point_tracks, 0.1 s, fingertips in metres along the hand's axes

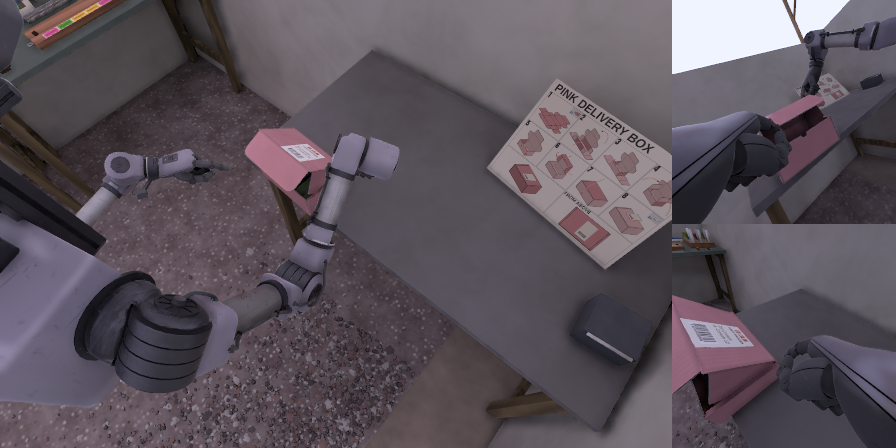R 32 -123 1028, -38 50 78, 28 -74 61, 0, tips 32 78 94, 26 110 121, 5 40 64, -11 38 58, -27 36 54. L -355 -123 1099, 61 37 70, -74 60 32, 0, tips 33 -78 95, 26 -110 121, 5 -40 64, -11 -37 59, -27 -36 55. Base. Camera 1810, -6 -47 -88
0: (367.3, 147.2, 0.935)
1: (346.0, 179.3, 1.022)
2: (348.0, 174.3, 1.034)
3 thumb: (0.032, 0.078, 0.094)
4 index: (0.026, 0.110, 0.121)
5 middle: (0.005, 0.040, 0.064)
6 ring: (-0.011, 0.038, 0.058)
7 little: (-0.027, 0.036, 0.054)
10: (171.6, 159.1, 1.015)
11: (207.6, 182.0, 1.102)
12: (212.1, 177.5, 1.096)
13 thumb: (0.033, -0.078, 0.095)
14 index: (0.026, -0.110, 0.121)
15 middle: (0.005, -0.040, 0.064)
16 ring: (-0.011, -0.037, 0.059)
17 little: (-0.027, -0.036, 0.055)
base: (0.000, 0.000, 0.000)

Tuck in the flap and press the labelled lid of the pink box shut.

0: (359.1, 145.2, 0.951)
1: (335.5, 175.9, 1.035)
2: (336.6, 170.6, 1.047)
5 middle: (0.005, 0.039, 0.064)
6 ring: (-0.012, 0.038, 0.059)
10: (188.9, 148.3, 1.004)
11: (221.5, 176.8, 1.086)
12: (226.6, 172.8, 1.080)
13 thumb: (0.034, -0.078, 0.095)
14 index: (0.027, -0.111, 0.121)
